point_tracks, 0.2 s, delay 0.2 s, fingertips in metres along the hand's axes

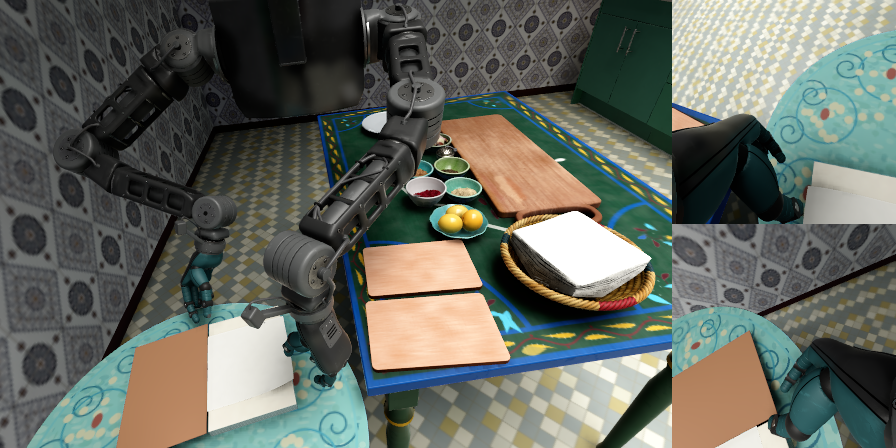R -290 194 775, 28 92 -27, -70 39 60, 19, tips 15 23 124, 15 70 125, 6 43 75, -10 41 66. L -51 232 594, -39 54 75, -75 -66 9, 33, tips 15 -14 125, 15 -80 126, 6 -43 74, -10 -40 66. Camera 636, -9 -78 -62
0: (190.8, 260.2, 0.807)
1: (204.5, 311.1, 0.763)
2: (195.9, 315.4, 0.786)
3 thumb: (0.015, 0.023, 0.124)
4 index: (0.015, 0.070, 0.125)
5 middle: (0.006, 0.043, 0.075)
6 ring: (-0.010, 0.041, 0.066)
10: (331.4, 342.6, 0.504)
11: (292.0, 352.7, 0.596)
12: (315.6, 374.8, 0.592)
13 thumb: (0.015, -0.014, 0.125)
14 index: (0.015, -0.080, 0.126)
15 middle: (0.006, -0.043, 0.074)
16 ring: (-0.010, -0.040, 0.066)

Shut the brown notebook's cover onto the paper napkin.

0: (192.3, 269.2, 0.798)
1: (205.8, 321.4, 0.754)
2: (197.1, 325.3, 0.777)
5 middle: (0.006, 0.044, 0.075)
6 ring: (-0.010, 0.040, 0.065)
10: (368.2, 279.4, 0.494)
11: (322.2, 299.4, 0.586)
12: (346.5, 321.6, 0.582)
15 middle: (0.006, -0.043, 0.075)
